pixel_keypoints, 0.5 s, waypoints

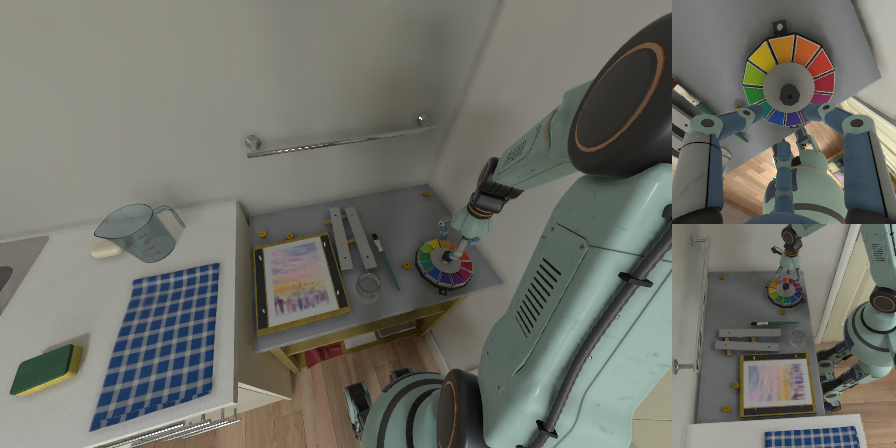R 347 61 680, 0 63 78, 58 64 -51, 53, tips 0 -35 146, 30 17 146, -30 17 147. Base. Camera 700, 0 -63 -78

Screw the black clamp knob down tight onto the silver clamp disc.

R636484467605511475629541466t500500500i501500500m499500500
